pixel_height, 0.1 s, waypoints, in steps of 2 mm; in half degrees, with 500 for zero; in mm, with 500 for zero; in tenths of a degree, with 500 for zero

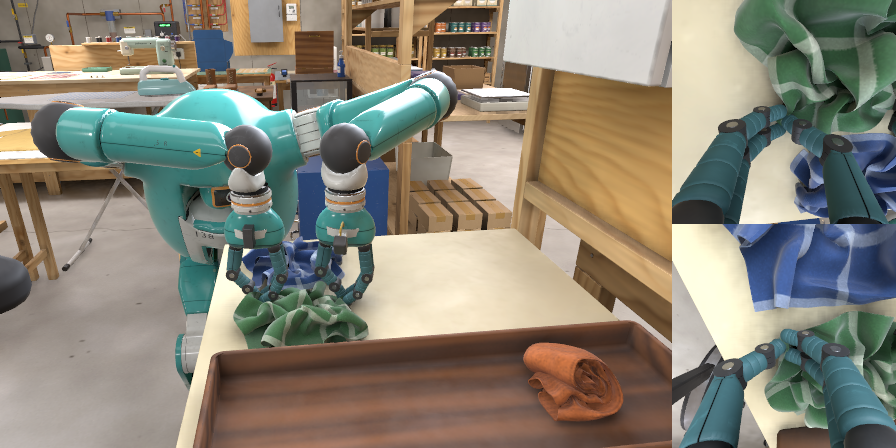R -126 402 669, 1 100 0, 100 -1 -4, 0, tips 0 -6 144, 12 4 146, -12 7 145. L 11 401 672, 0 100 0, -99 0 17, 0, tips 0 6 145, 12 -5 147, -12 -5 147. Base. Camera 1219, 0 39 92, 100 1 0

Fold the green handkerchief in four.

R258281419500500501500t500511495i500490496m500494498 L345279420500499500500t500487493i500512494m500511495 B500500500
